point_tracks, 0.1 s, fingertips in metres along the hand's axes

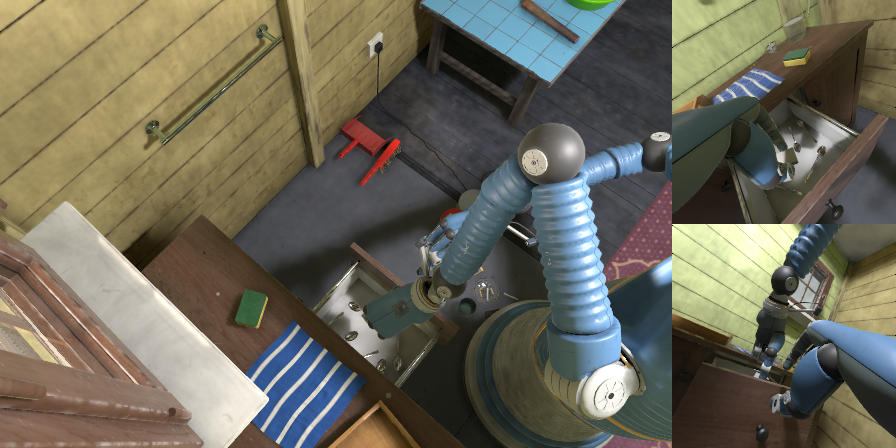R 273 126 1512, -61 68 42, -62 -7 -78, 40, tips 26 29 198, 27 121 200, 11 70 119, -19 65 107. L 139 247 1506, 4 24 97, 87 -48 8, 15, tips 27 -47 197, 29 -102 199, 11 -72 101, -19 -69 90. Camera 2270, -4 -38 -93
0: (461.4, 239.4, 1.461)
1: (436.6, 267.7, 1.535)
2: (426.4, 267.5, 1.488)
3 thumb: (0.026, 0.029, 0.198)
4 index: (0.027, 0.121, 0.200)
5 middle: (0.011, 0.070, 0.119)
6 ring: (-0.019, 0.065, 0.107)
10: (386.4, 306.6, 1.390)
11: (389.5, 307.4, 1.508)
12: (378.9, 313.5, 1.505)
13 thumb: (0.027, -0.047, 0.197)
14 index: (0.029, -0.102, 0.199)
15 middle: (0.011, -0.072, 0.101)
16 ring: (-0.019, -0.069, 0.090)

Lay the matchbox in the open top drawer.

0: (468.5, 255.1, 1.501)
1: (447.4, 286.1, 1.566)
2: (435.2, 283.2, 1.526)
4 index: (0.026, 0.122, 0.200)
5 middle: (0.011, 0.070, 0.120)
10: (384.3, 318.8, 1.451)
11: (381.9, 319.6, 1.569)
12: (376.1, 322.9, 1.566)
13 thumb: (0.027, -0.053, 0.196)
14 index: (0.030, -0.094, 0.198)
